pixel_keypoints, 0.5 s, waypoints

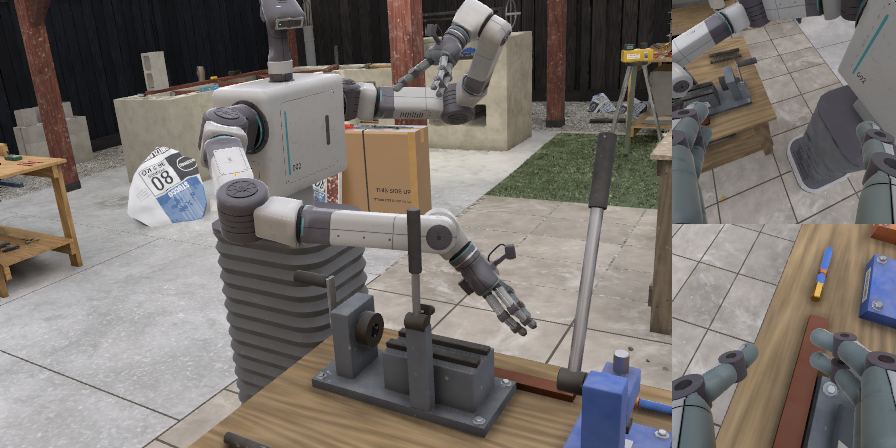R 357 180 1235, 69 72 -1, -25 23 -94, 46, tips 0 -32 146, 12 31 147, -12 31 147. L 196 -327 1555, -60 78 -20, -53 -20 82, 126, tips 0 75 145, 12 -74 147, -12 -74 147. Camera 704, -9 -95 -31

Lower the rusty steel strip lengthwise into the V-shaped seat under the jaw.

R650613506695679487689696494t500500500i500500500m500500500 L608241500
